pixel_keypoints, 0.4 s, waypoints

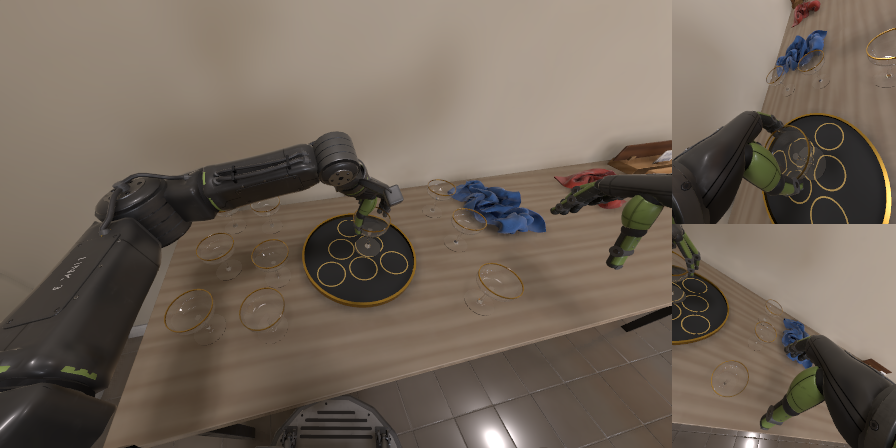R 417 14 377, 0 71 71, 0 -71 71, 96, tips 15 -12 123, 21 106 124, 4 106 125, -13 107 122, -28 104 102. L 83 -8 536, -1 70 71, -70 50 -50, 76, tips 15 -3 124, 23 -94 126, 6 -96 125, -10 -42 56, -22 -41 51. Base. Head 0 45. Camera 546, 0 -71 -71

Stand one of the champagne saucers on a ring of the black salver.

L522413667509481656529461632t501485500i499508501m500507500r500500500l500500500
